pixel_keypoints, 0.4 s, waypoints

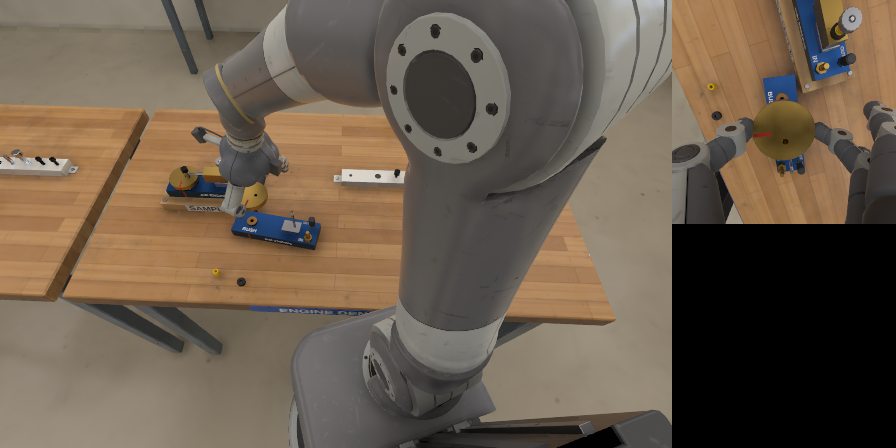R -183 -65 709, -18 44 88, 38 -80 47, 65, tips 0 -45 176, 30 97 176, 0 43 178, -30 100 175. Base. Camera 720, 0 -53 -85

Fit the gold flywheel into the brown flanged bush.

R407426576402487571418453559t500521496i500500500m500469492r500500500
